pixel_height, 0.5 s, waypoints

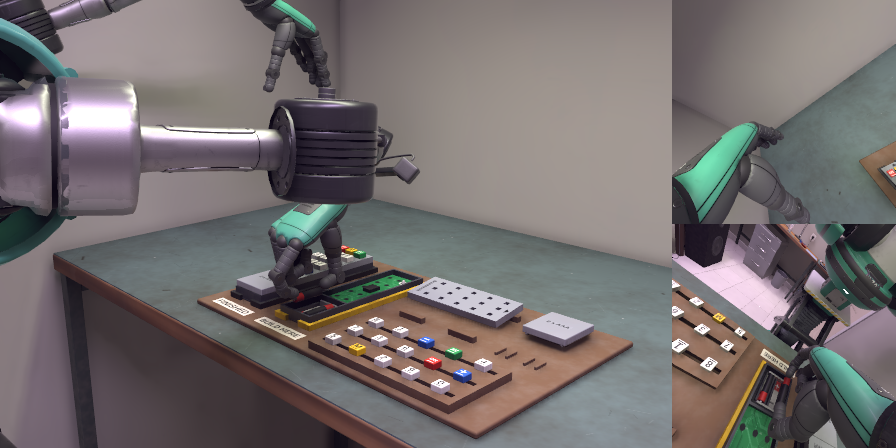R -39 346 918, -2 100 -2, -76 -3 -65, 24, tips 16 20 107, 17 73 108, 6 45 64, -10 41 58, -22 41 53. L -63 98 1235, 0 100 0, -71 0 -70, 96, tips 15 12 123, 21 -106 124, 4 -106 125, -13 -107 122, -28 -104 102. Base. Camera 378, 0 26 96, 100 1 0

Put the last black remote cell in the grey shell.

R308298028500496500485t500505499i501495499m500500500r500500500l500500500 L297081280
